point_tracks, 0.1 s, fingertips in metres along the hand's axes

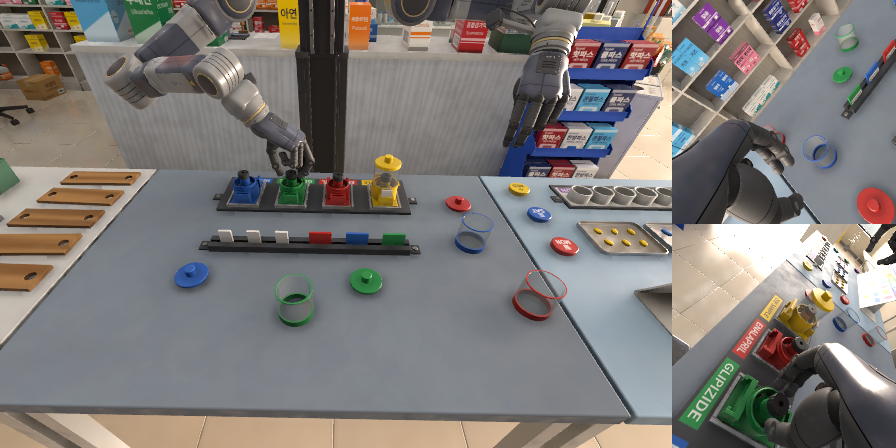R -105 -122 716, -3 77 64, 100 2 1, 31, tips 15 24 124, 24 70 125, 6 70 125, -10 40 66, -21 39 59. L 331 -167 587, -2 77 64, 36 -59 72, 29, tips 15 -25 125, 23 -69 126, 6 -69 125, -10 -40 66, -21 -39 60. Base. Camera 445, 2 -77 -64
0: (285.2, 118.3, 0.639)
1: (278.0, 169.5, 0.715)
2: (300.3, 170.1, 0.716)
3 thumb: (0.015, 0.024, 0.124)
4 index: (0.024, 0.070, 0.125)
5 middle: (0.006, 0.070, 0.125)
6 ring: (-0.010, 0.040, 0.066)
7 little: (-0.021, 0.039, 0.059)
10: (539.6, 64.4, 0.510)
11: (510.8, 129.2, 0.605)
12: (512.2, 139.5, 0.570)
13 thumb: (0.015, -0.025, 0.125)
14 index: (0.023, -0.069, 0.126)
15 middle: (0.006, -0.069, 0.125)
16 ring: (-0.010, -0.040, 0.066)
17 little: (-0.021, -0.039, 0.060)
base: (0.000, 0.000, 0.000)

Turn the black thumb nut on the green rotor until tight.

0: (285.2, 118.3, 0.638)
1: (278.6, 172.1, 0.706)
2: (299.9, 167.5, 0.724)
4 index: (0.023, 0.069, 0.126)
7 little: (-0.022, 0.039, 0.060)
10: (539.7, 64.5, 0.511)
11: (510.9, 129.3, 0.605)
12: (512.2, 139.5, 0.570)
13 thumb: (0.016, -0.025, 0.125)
15 middle: (0.006, -0.068, 0.125)
17 little: (-0.021, -0.039, 0.059)
